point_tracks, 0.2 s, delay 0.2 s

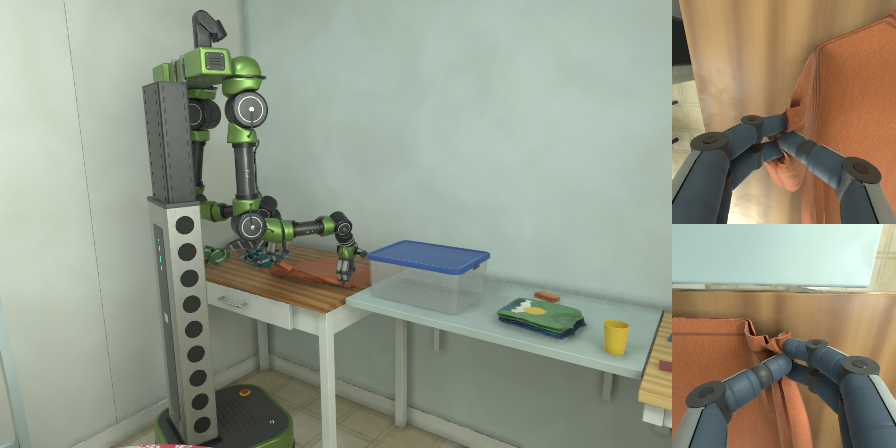R 40 217 1881, -5 99 10, -52 6 -85, 0, tips 0 -3 139, 12 7 144, -12 8 144. L -239 155 2007, -5 99 10, 67 -4 74, 0, tips 0 3 140, 12 -6 144, -12 -5 143. Base. Camera 1400, -2 -98 -20
0: (347.0, 248.7, 1.868)
1: (346.6, 279.1, 1.889)
2: (344.0, 279.9, 1.872)
3: (0.000, -0.003, 0.139)
4: (0.012, 0.007, 0.144)
5: (-0.012, 0.008, 0.144)
10: (278.0, 231.7, 1.994)
11: (278.7, 260.4, 2.014)
12: (275.0, 260.9, 1.999)
13: (0.000, 0.003, 0.140)
14: (0.012, -0.006, 0.144)
15: (-0.012, -0.005, 0.143)
base: (0.000, 0.000, 0.000)

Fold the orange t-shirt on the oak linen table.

0: (347.3, 248.3, 1.868)
1: (346.8, 278.7, 1.889)
2: (344.2, 279.5, 1.872)
3: (0.000, 0.023, 0.120)
4: (0.012, -0.020, 0.128)
5: (-0.012, -0.019, 0.128)
10: (278.7, 230.5, 1.996)
11: (279.2, 259.2, 2.015)
12: (275.5, 259.7, 2.000)
13: (0.000, -0.026, 0.118)
14: (0.012, 0.021, 0.127)
15: (-0.012, 0.020, 0.128)
